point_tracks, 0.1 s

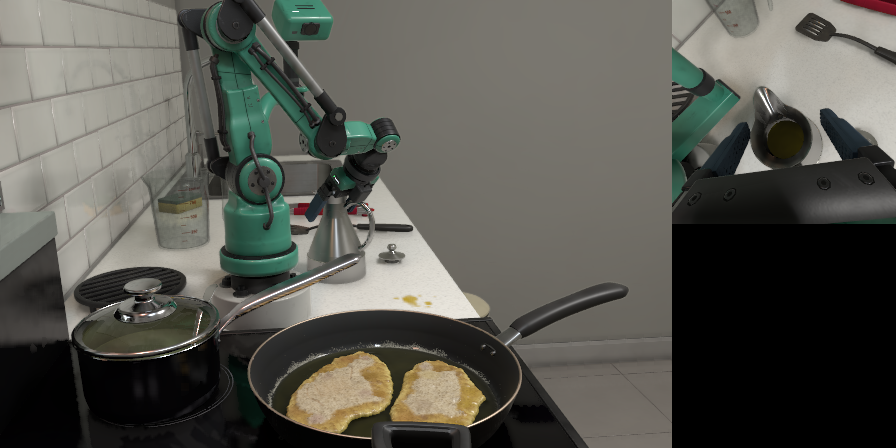R -7 -25 1082, -44 59 68, 74 -19 65, 76. Camera 368, -2 -96 -26
0: (364.1, 160.5, 1.001)
1: (308.5, 213.1, 1.051)
2: (351.3, 203.0, 1.113)

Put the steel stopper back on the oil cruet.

0: (366.6, 156.3, 0.995)
1: (310.6, 209.4, 1.045)
2: (353.5, 199.4, 1.107)
